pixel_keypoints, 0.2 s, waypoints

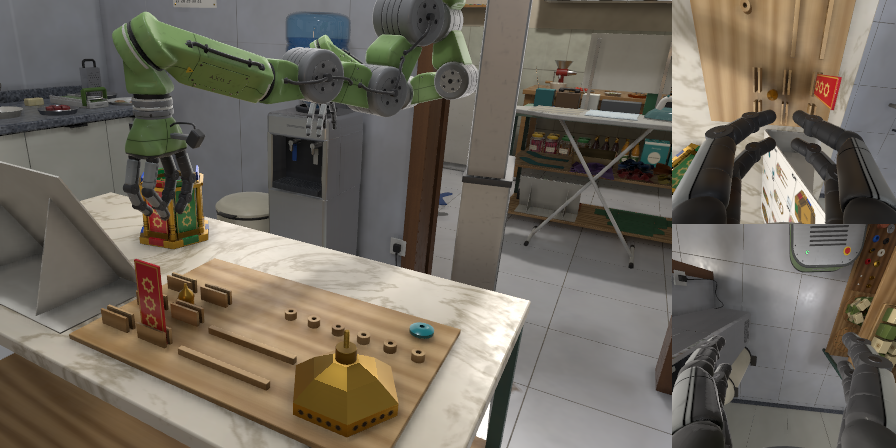R -47 -320 1732, -3 94 35, -33 32 -89, 126, tips 18 -74 147, 18 74 147, -18 74 147, -18 -74 147. L -286 -28 850, -2 93 36, -44 32 -84, 17, tips 19 17 146, 18 -17 146, -18 -17 146, -18 16 146. Base. Camera 1315, 3 -94 -35

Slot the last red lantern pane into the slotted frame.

R486303500 L309380438306499437326487444t500500500i500500500m500500500r500500500 B500500499
